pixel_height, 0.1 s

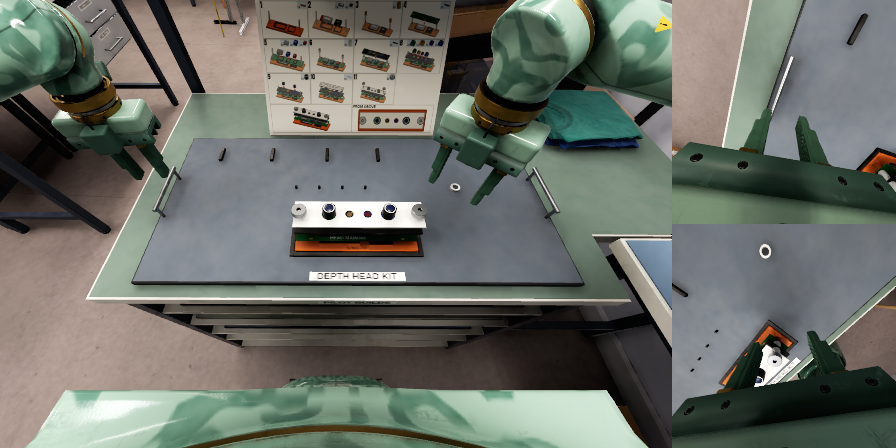R 188 310 265, -1 100 0, 79 1 -61, 60. L -335 343 327, -1 100 -1, 99 1 13, 34. Base. Head 0 58. Camera 452, 0 85 53, 100 0 0

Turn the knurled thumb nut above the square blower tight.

R481173145500469500500 L148170108 B500500500 E500499
